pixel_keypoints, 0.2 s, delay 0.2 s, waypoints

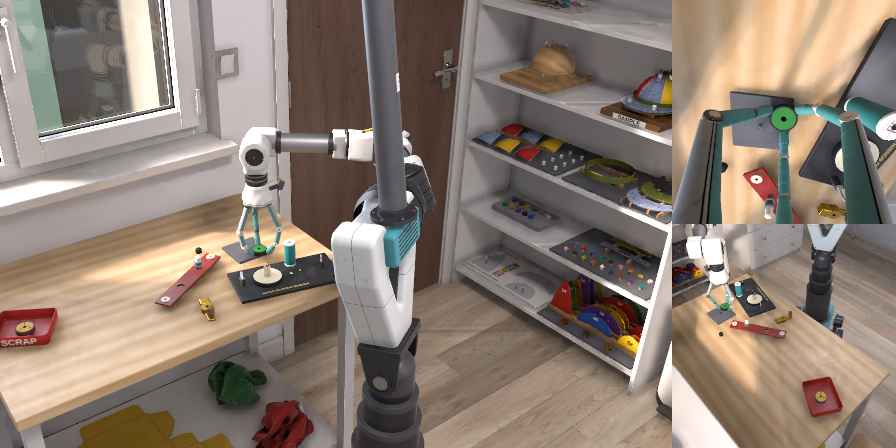R -212 68 2044, -1 87 49, 23 48 -85, 39, tips 0 -26 199, 22 13 199, -23 13 199. Base. Camera 1854, 1 -87 -49

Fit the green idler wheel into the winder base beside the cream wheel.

R421473498422524495424536501t500504499i494496499m507496498 B500501500
